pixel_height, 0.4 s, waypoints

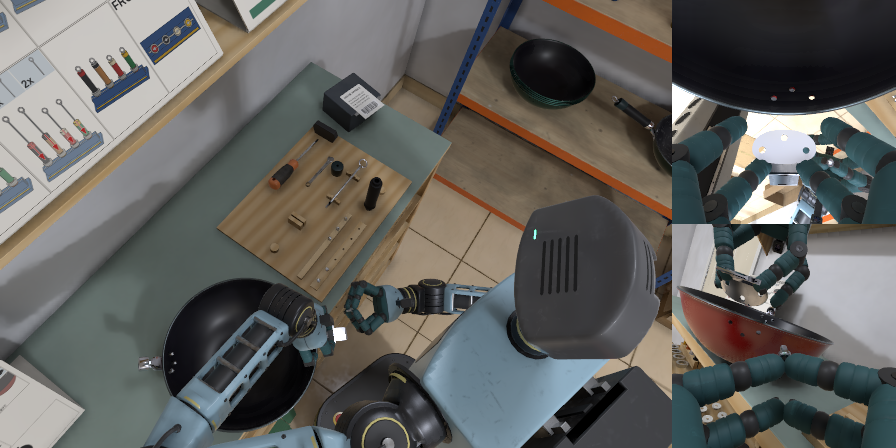R 109 1021 321, -95 -19 -24, -16 -36 92, 0, tips 19 -7 109, 19 8 110, -19 6 110, -19 -6 112. L 52 957 245, 30 95 6, -15 -1 99, 53, tips 18 34 131, 19 -35 131, -19 -18 134, -19 18 134. Base. Camera 1090, 8 88 46, 100 -9 0

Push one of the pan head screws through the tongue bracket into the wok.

R331327054496507508500t500503498i500494495m500497498r500502499 L319335132500500500499t500500500i500501500m500513496r500486496 B500501500
